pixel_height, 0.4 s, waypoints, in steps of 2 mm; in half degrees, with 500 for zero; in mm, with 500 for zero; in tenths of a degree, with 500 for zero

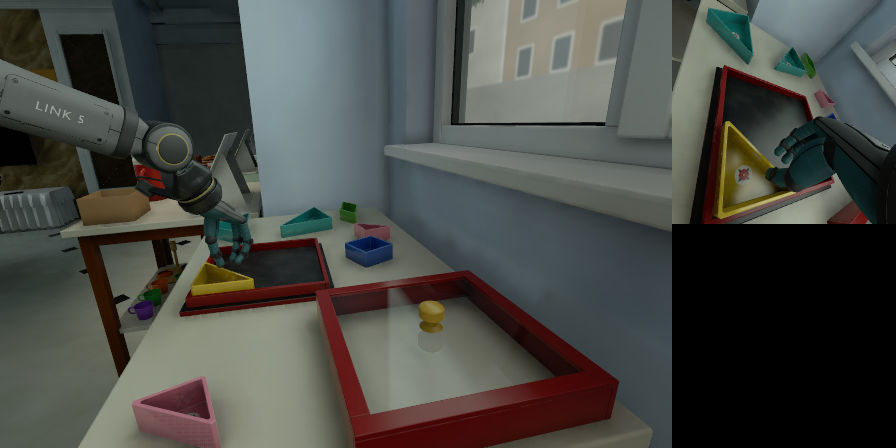R -200 218 539, -9 99 -7, 57 10 82, 17, tips 13 25 104, 18 54 105, 3 54 105. Base. Camera 1089, -2 29 96, 100 5 0

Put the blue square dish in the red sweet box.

R249292439496519502501t500500500i500500500m500500500
